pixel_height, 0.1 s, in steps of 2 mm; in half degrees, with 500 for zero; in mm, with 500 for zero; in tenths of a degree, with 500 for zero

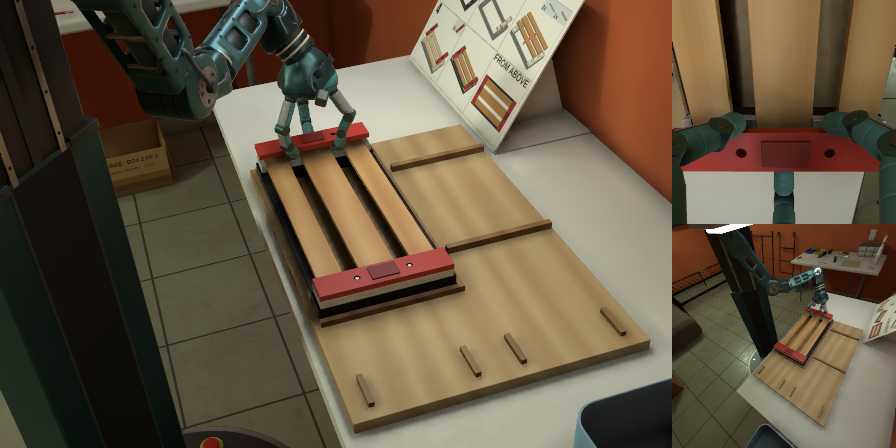R -89 710 1206, 0 100 0, -97 0 23, 63, tips 0 -45 152, 39 23 152, -25 14 153. Base. Camera 1590, -4 59 80, 100 7 0

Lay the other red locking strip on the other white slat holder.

R312138439499500500485t500503500i495497499m517490492 B500500500
